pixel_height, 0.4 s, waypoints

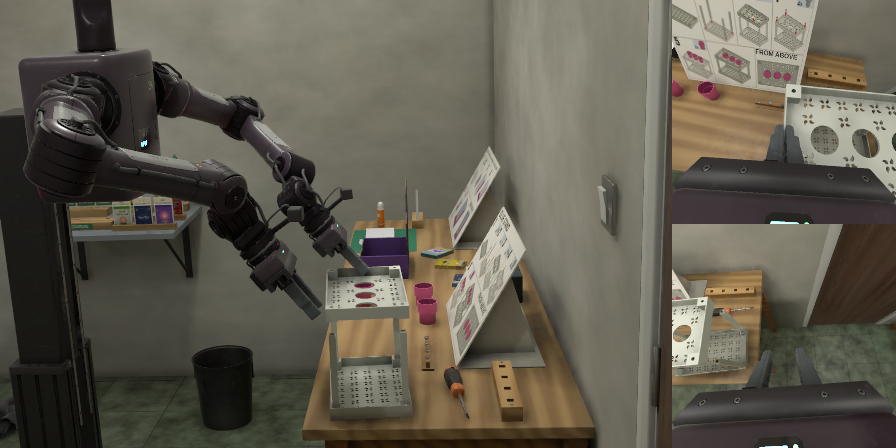R -65 501 1484, 60 80 -2, -3 0 -100, 34. L 29 562 1913, 64 77 0, 0 0 -100, 2. Base. Camera 787, -1 23 97, 100 5 0

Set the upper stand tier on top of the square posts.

R312306286500500500500 L361274214499500500498 B500500500
